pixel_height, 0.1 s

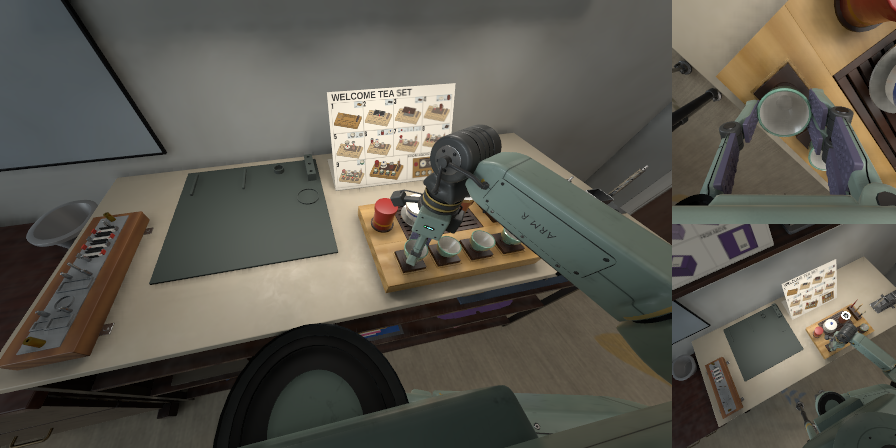R 185 430 286, -1 100 0, 48 1 88, 51. Base. Head -11 50. Camera 528, 0 77 64, 100 0 0

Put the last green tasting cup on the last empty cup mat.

R414249090500500500494 B500500500
